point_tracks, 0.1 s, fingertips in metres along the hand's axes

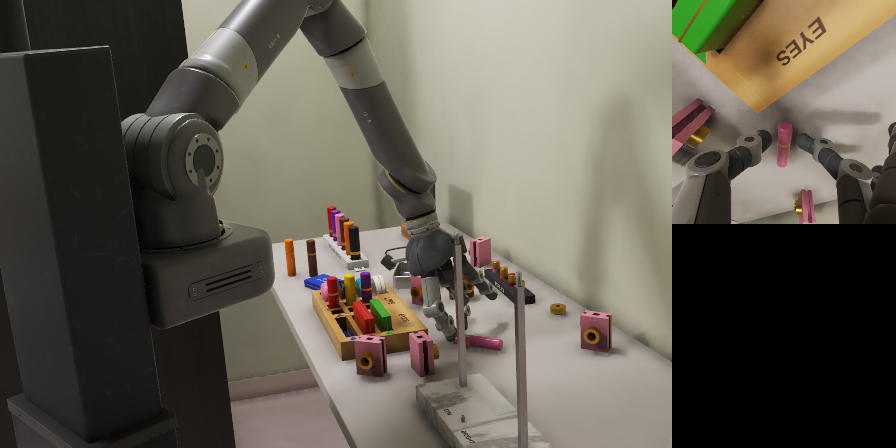R 216 179 1485, 32 95 7, 50 -23 83, 31, tips 0 -28 176, 30 124 157, 0 26 178, -30 123 159. Base. Camera 593, -8 -97 -24
0: (433.6, 259.3, 1.477)
1: (448.6, 326.4, 1.464)
2: (459.3, 317.2, 1.506)
3 thumb: (0.000, -0.028, 0.176)
4 index: (0.030, 0.124, 0.157)
5 middle: (0.000, 0.026, 0.178)
6 ring: (-0.030, 0.123, 0.159)
base: (0.000, 0.000, 0.000)

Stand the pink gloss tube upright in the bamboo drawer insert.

0: (434.2, 265.2, 1.481)
1: (449.0, 332.2, 1.468)
2: (459.8, 322.8, 1.510)
4 index: (0.030, 0.125, 0.157)
6 ring: (-0.030, 0.125, 0.157)
